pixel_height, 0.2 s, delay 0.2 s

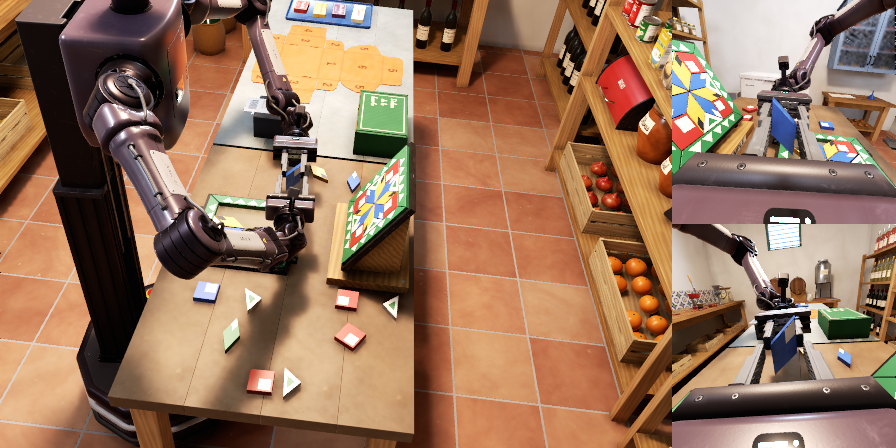R -35 941 1175, 0 -1 100, 100 0 0, 50. L -35 934 1205, 0 0 -100, -100 0 0, 33. Base. Camera 1073, 5 67 74, 100 -7 0

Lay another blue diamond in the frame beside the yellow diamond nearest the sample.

R292181132500500500477 L292171140500500500517 B500500500
